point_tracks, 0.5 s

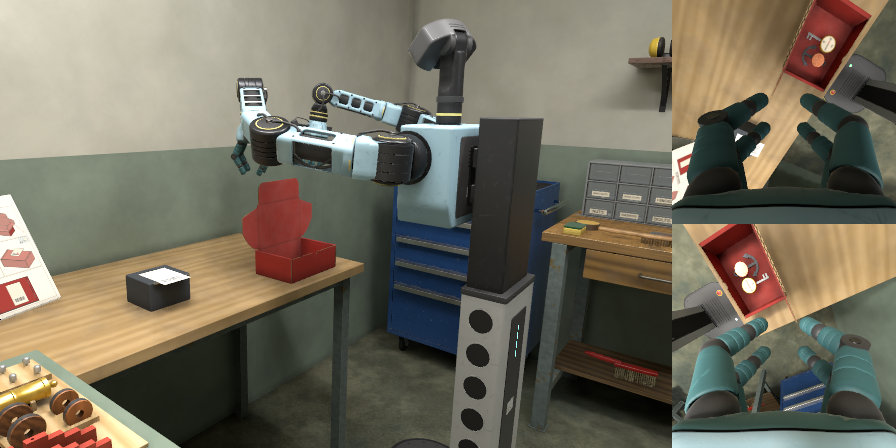R -82 -204 1677, -17 97 17, -48 -23 85, 32, tips 19 -24 131, 19 24 131, -19 24 131, -19 -24 131. L -238 -159 1468, -2 93 36, 98 9 -18, 32, tips 19 24 131, 19 -24 131, -19 -24 131, -19 24 131. Base. Camera 508, 2 -97 -22
0: (316.1, 124.4, 1.656)
1: (313.7, 162.0, 1.655)
2: (306.8, 160.0, 1.699)
3: (0.019, -0.024, 0.131)
4: (0.019, 0.024, 0.131)
5: (-0.019, 0.024, 0.131)
6: (-0.019, -0.024, 0.131)
10: (250.7, 126.2, 1.424)
11: (261.0, 168.5, 1.463)
12: (243.8, 167.2, 1.472)
13: (0.019, 0.024, 0.131)
14: (0.019, -0.024, 0.131)
15: (-0.019, -0.024, 0.131)
16: (-0.019, 0.024, 0.131)
base: (0.000, 0.000, 0.000)

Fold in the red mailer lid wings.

0: (316.2, 141.7, 1.668)
1: (313.7, 179.1, 1.666)
2: (306.9, 176.6, 1.710)
3: (0.019, -0.024, 0.130)
5: (-0.019, 0.024, 0.130)
6: (-0.019, -0.023, 0.131)
10: (251.1, 146.3, 1.436)
11: (261.3, 187.7, 1.475)
12: (244.2, 186.3, 1.485)
13: (0.019, 0.025, 0.131)
